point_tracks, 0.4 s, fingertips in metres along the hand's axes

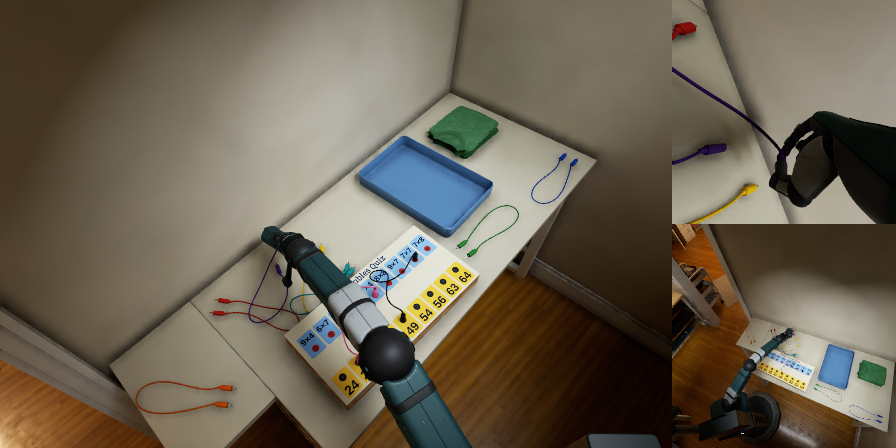R -156 50 1257, 14 11 98, -84 -51 18, 2, tips 18 35 106, 20 58 108, 7 45 62. Base. Camera 1098, -8 -61 -79
0: (269.0, 237.1, 1.139)
1: (284.2, 242.3, 1.255)
2: (277.9, 238.4, 1.259)
3 thumb: (0.018, 0.035, 0.106)
4 index: (0.020, 0.058, 0.108)
5 middle: (0.007, 0.045, 0.062)
base: (0.000, 0.000, 0.000)

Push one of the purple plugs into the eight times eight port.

0: (297.3, 213.3, 1.108)
1: (304.9, 228.5, 1.221)
2: (300.8, 223.1, 1.226)
3 thumb: (0.019, 0.043, 0.102)
4 index: (0.020, 0.050, 0.103)
